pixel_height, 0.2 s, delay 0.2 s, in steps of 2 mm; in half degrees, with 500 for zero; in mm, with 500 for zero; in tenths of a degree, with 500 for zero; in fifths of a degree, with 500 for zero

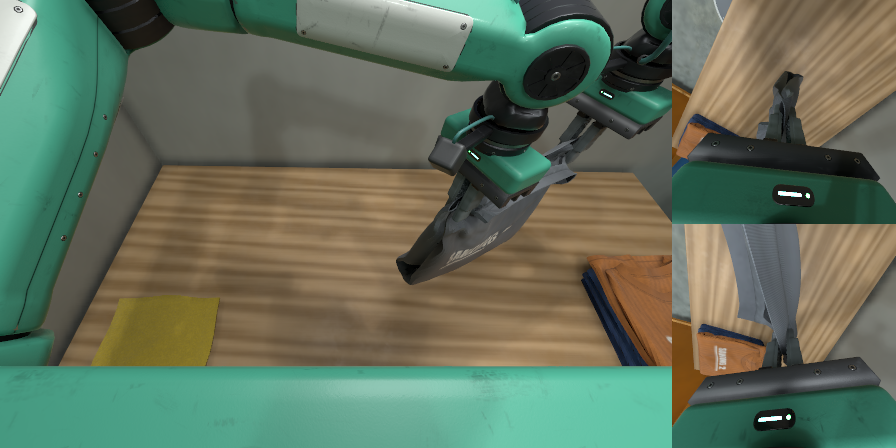R 366 318 365, 0 100 1, -47 -1 88, 8. L 168 322 255, -1 100 0, -46 0 89, 7. Base. Head 0 54. Camera 1510, 0 81 58, 100 0 0

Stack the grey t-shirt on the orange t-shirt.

R564151597500500500497 L455207595500500500500 B503478480
